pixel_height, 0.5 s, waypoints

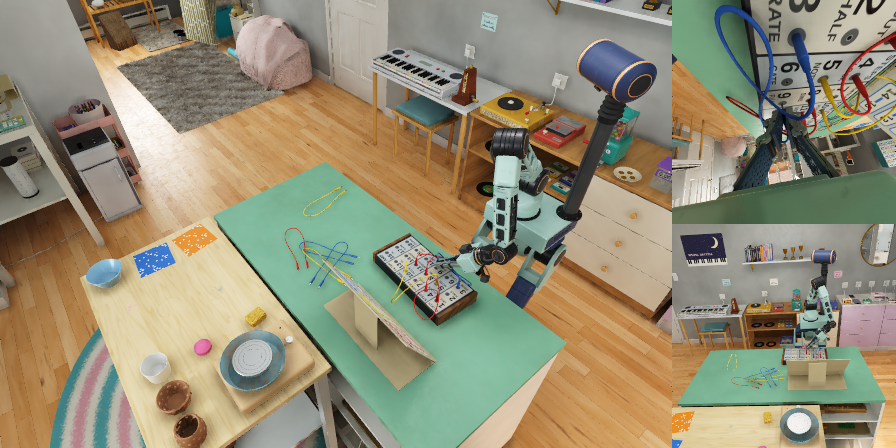R 324 1253 1088, -56 69 46, -64 0 -77, 8. Base. Camera 1342, -4 68 73, 100 6 0

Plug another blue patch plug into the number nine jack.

R441263086497500497493 B500500500
